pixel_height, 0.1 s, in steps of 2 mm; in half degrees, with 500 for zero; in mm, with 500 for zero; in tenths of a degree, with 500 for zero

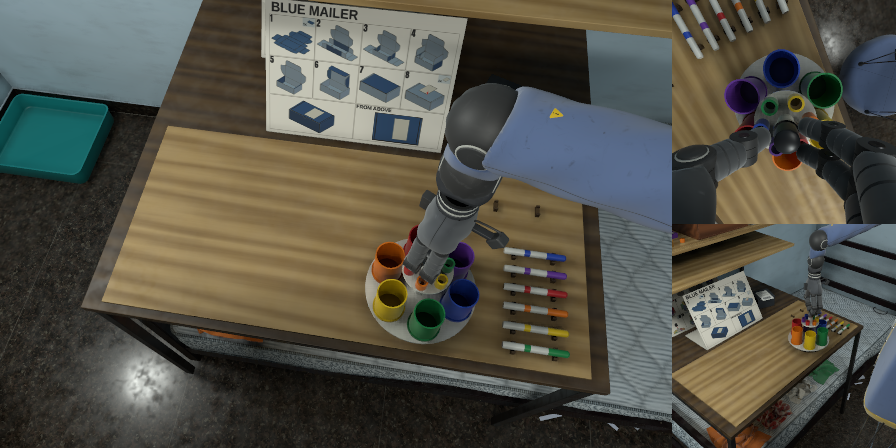R 157 802 340, -1 100 -1, -61 -1 -79, 27, tips 0 -25 177, 15 24 178, -15 25 178. Base. Camera 1797, -1 90 44, 100 1 0

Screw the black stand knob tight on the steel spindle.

R434252497501453500501t500500500i500500500m500500501 B500500500
